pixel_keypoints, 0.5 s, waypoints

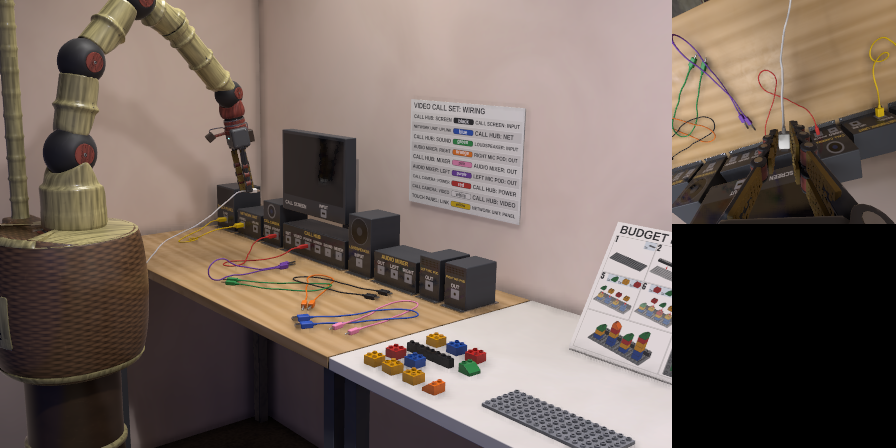R -267 -117 2503, 16 95 28, -36 -21 91, 18. Base. Camera 1451, 0 -98 -21

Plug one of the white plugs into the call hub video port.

R428454509437510515433508507 B500500500
